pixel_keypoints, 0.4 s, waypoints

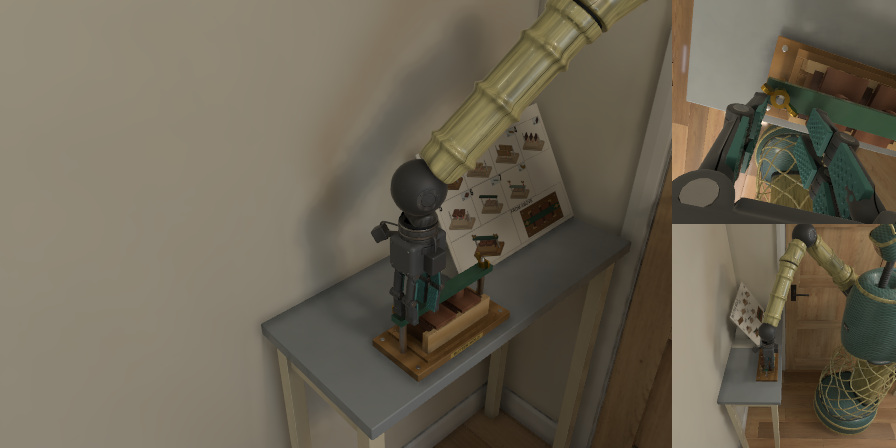R 141 138 1013, 6 84 54, 78 -38 50, 41. Camera 805, -6 -85 -53

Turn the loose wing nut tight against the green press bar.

R559506549548601543571576548
